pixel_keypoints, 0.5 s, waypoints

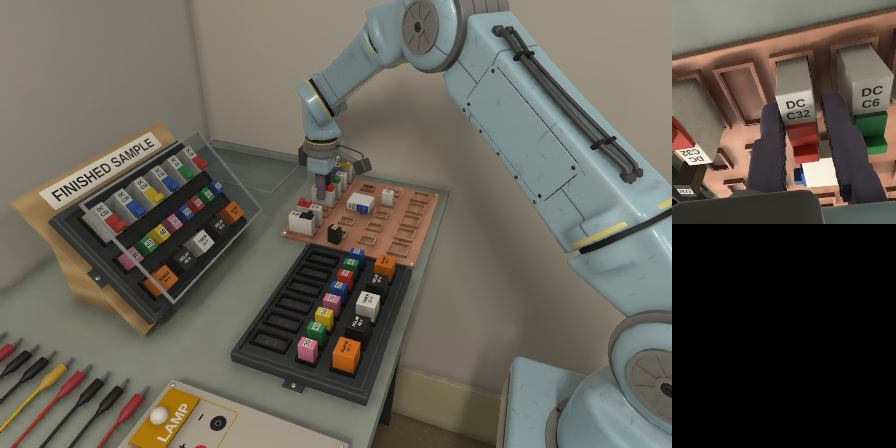R -28 -65 901, -1 82 57, 35 -53 77, 23. Base. Camera 1351, 1 -82 -57

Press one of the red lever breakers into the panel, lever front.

R485370502482458508488448496
